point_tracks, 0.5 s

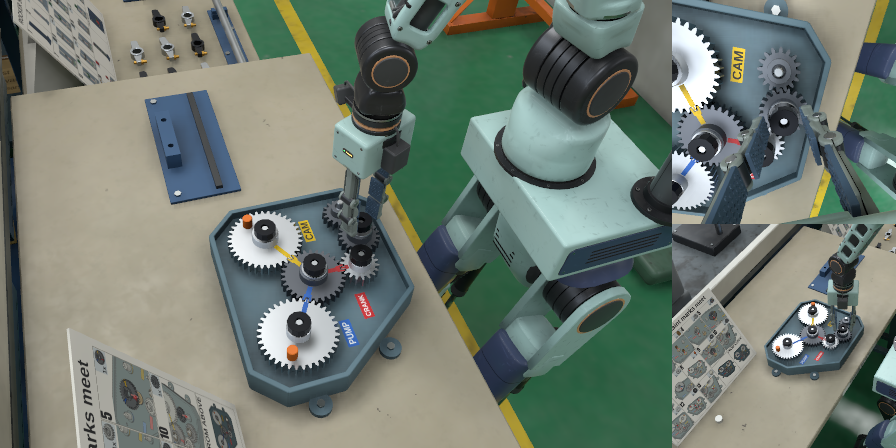R 39 -16 980, -7 65 76, 71 -50 49, 40. Base. Camera 828, 7 -65 -75
0: (370.0, 153.6, 0.889)
1: (347.2, 222.6, 0.965)
2: (375.2, 202.6, 0.995)
base: (0.000, 0.000, 0.000)

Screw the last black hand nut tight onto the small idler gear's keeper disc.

0: (370.1, 153.6, 0.889)
1: (352.5, 218.8, 0.970)
2: (370.2, 206.2, 0.989)
